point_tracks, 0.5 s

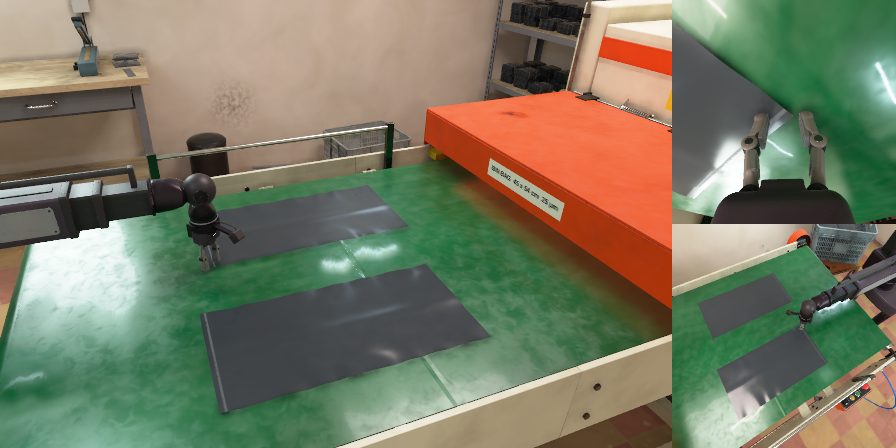R -302 93 1214, 0 86 51, -40 47 -79, 31. Camera 1530, 0 -86 -51
0: (202.9, 218.4, 1.153)
1: (215.8, 256.0, 1.234)
2: (203.3, 267.1, 1.194)

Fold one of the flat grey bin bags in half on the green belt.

0: (205.0, 217.2, 1.160)
1: (215.2, 257.0, 1.233)
2: (208.0, 263.3, 1.209)
